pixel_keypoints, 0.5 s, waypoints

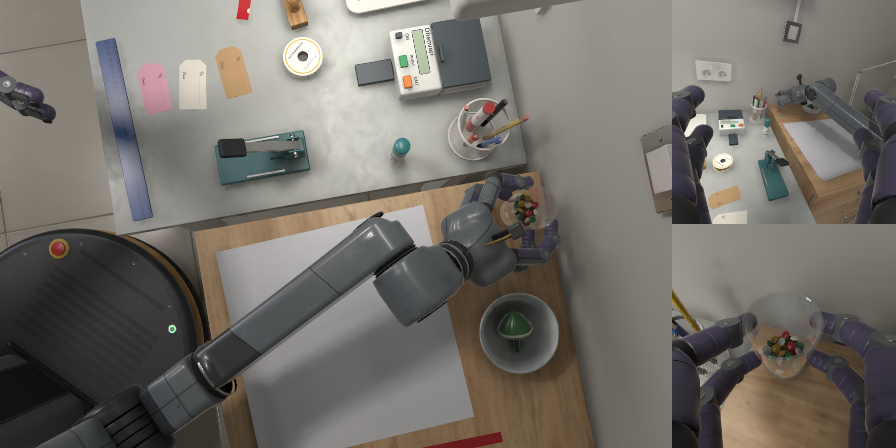R 282 -20 999, 69 -38 62, 50 87 -3, 50, tips 22 -35 176, 22 34 175, -22 33 176, -22 -34 176. L -307 -213 748, 97 22 6, -20 95 -25, 151, tips 22 88 176, 22 -88 176, -22 -88 176, -22 88 176. Camera 1064, 1 -8 -100

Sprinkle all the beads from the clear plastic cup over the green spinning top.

R641552446681475447690529462t500512497i500481495m500482496r500518495 L128175500
